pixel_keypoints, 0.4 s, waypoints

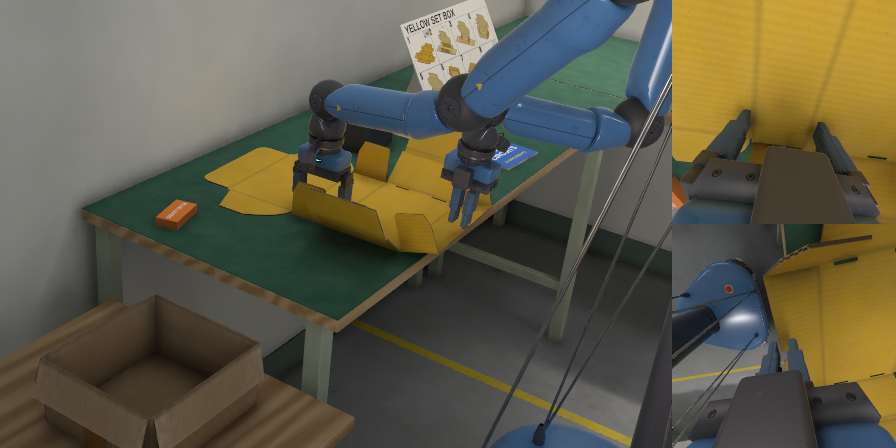R 234 -13 1833, -14 86 48, -84 -36 40, 15. L -30 -36 1929, -8 89 46, 85 30 -44, 91. Base. Camera 870, 8 -89 -46

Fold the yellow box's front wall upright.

R634402501636496498604476504 L489394501509490500461465501 B500500500
